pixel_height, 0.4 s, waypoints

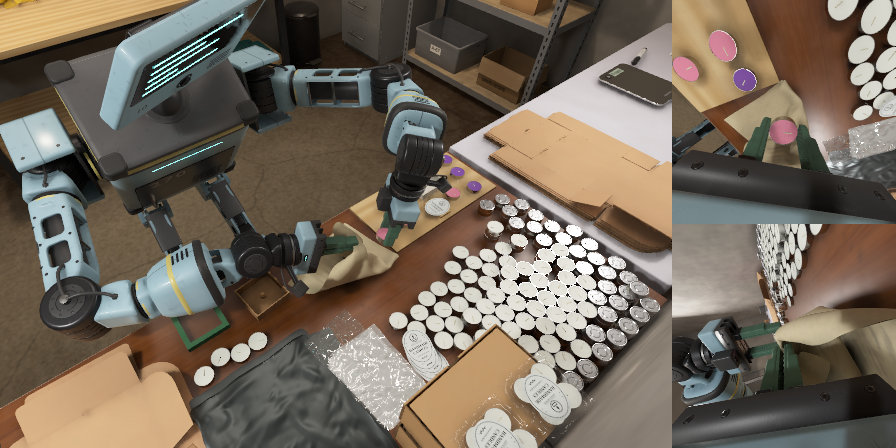R 19 683 536, 92 25 31, -24 97 -8, 3. L 99 691 569, -20 98 -6, 5 -5 -100, 36. Base. Camera 789, -1 76 65, 100 2 0

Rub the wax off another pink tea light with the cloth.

R350242106500500500501 L378236100499501500495 B500500500
